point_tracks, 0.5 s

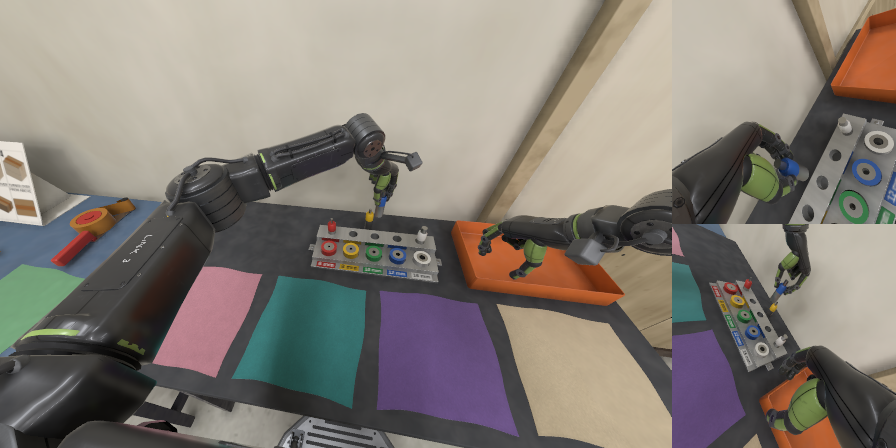R 345 77 469, 1 72 69, -41 -63 66, 52, tips 15 13 125, 24 80 126, 6 81 126, -10 40 66, -21 39 59. L 126 -71 615, -2 74 67, -62 52 -59, 17, tips 15 -28 124, 24 -61 126, 6 -60 125, -10 -43 56, -22 -42 51. Base. Head 9 43. Camera 1398, 0 -72 -69
0: (534.4, 217.3, 0.386)
1: (515.7, 273.0, 0.446)
2: (484.8, 247.6, 0.493)
3: (0.015, 0.013, 0.125)
4: (0.024, 0.080, 0.126)
5: (0.006, 0.081, 0.126)
6: (-0.010, 0.040, 0.066)
7: (-0.021, 0.039, 0.059)
10: (388.6, 156.1, 0.535)
11: (377.4, 200.3, 0.604)
12: (384.1, 194.2, 0.626)
13: (0.015, -0.028, 0.124)
14: (0.024, -0.061, 0.126)
15: (0.006, -0.060, 0.125)
16: (-0.010, -0.043, 0.056)
17: (-0.022, -0.042, 0.051)
base: (0.000, 0.000, 0.000)
head: (0.150, 0.758)

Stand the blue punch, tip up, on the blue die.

0: (534.4, 217.4, 0.386)
1: (515.8, 273.1, 0.446)
2: (484.8, 247.7, 0.493)
5: (0.006, 0.080, 0.126)
6: (-0.010, 0.041, 0.065)
7: (-0.022, 0.039, 0.059)
10: (412.4, 179.7, 0.555)
11: (400.1, 218.5, 0.629)
12: (404.0, 214.7, 0.642)
13: (0.017, -0.048, 0.118)
14: (0.022, -0.048, 0.121)
15: (0.006, -0.051, 0.121)
16: (-0.011, -0.043, 0.056)
17: (-0.021, -0.041, 0.051)
